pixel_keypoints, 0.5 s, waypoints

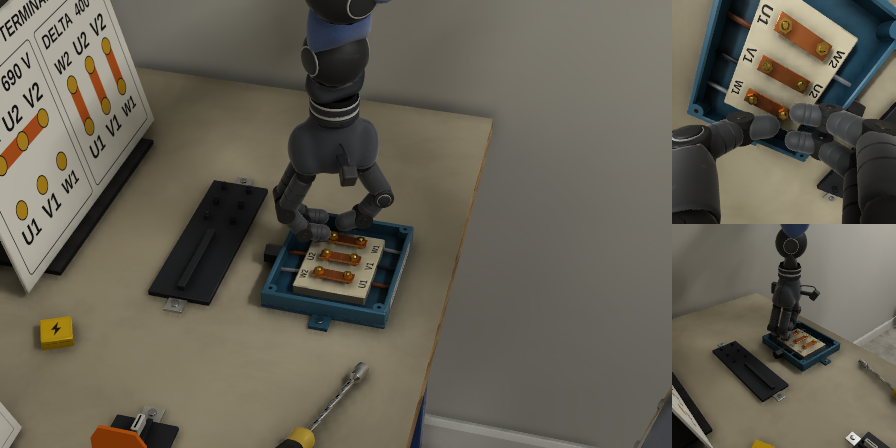R -5 6 1451, -2 77 64, -98 10 -15, 7, tips 0 -16 159, 15 15 160, -15 12 159. Base. Camera 1718, 2 -80 -60

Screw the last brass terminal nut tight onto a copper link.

R495400503498503507485522495t500501500i500499500m500502501 B500500500
